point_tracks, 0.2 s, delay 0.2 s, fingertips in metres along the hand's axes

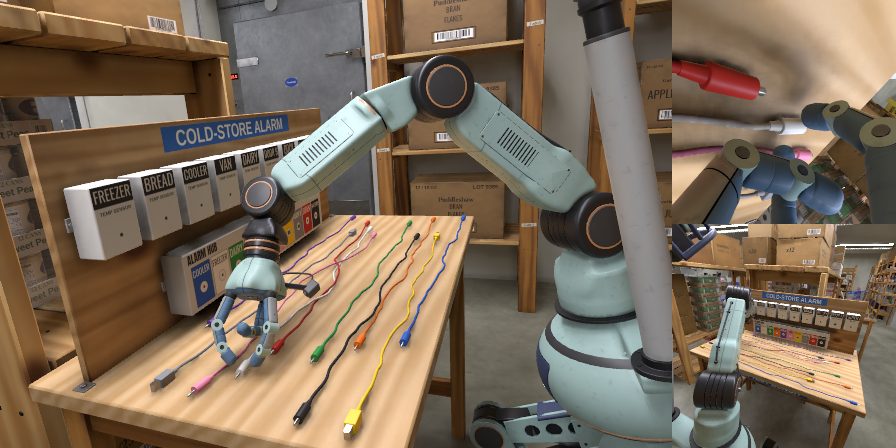R -134 201 670, -8 94 -33, -26 -34 -90, 34, tips 0 28 102, 20 11 147, -20 11 147. Base. Camera 371, -8 -96 -26
0: (257.1, 277.7, 0.710)
1: (254.0, 356.5, 0.694)
2: (238.2, 354.0, 0.646)
3 thumb: (0.000, 0.028, 0.102)
4 index: (0.020, 0.011, 0.147)
5 middle: (-0.020, 0.011, 0.147)
base: (0.000, 0.000, 0.000)

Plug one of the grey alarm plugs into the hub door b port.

0: (258.0, 281.0, 0.711)
1: (254.8, 359.7, 0.695)
2: (239.2, 357.4, 0.647)
4 index: (0.020, 0.011, 0.146)
5 middle: (-0.020, 0.011, 0.146)
